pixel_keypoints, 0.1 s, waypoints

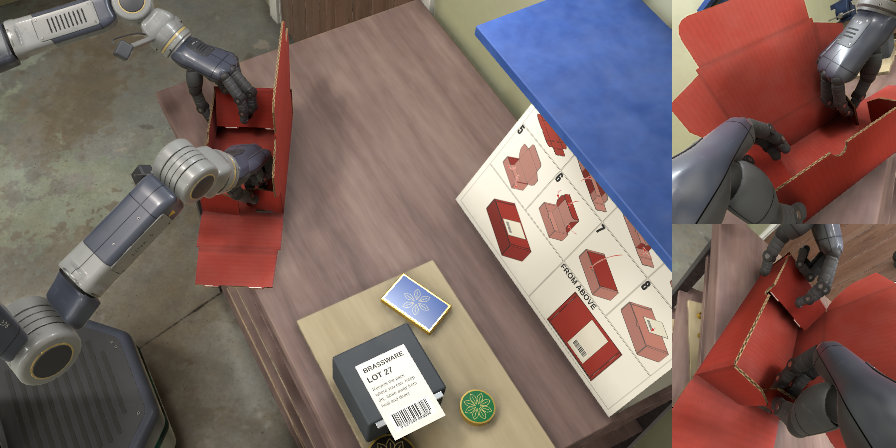R -132 -46 1309, 31 57 76, 19 -82 54, 0, tips 17 42 122, 24 55 124, 5 54 123, -10 43 56, -22 42 51. L -188 -188 1388, 24 80 55, -91 -2 42, 58, tips 14 -10 124, 24 -84 125, 6 -84 125, -10 -38 67, -21 -39 59. Base. Camera 1878, 0 -54 -84

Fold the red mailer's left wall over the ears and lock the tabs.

R388389505417468503420451505t503526486i497487494m501489494r500500500l501499500 L373255500377343505409342515t502493500i500500500m500499500r500501506l500500499 B500500500
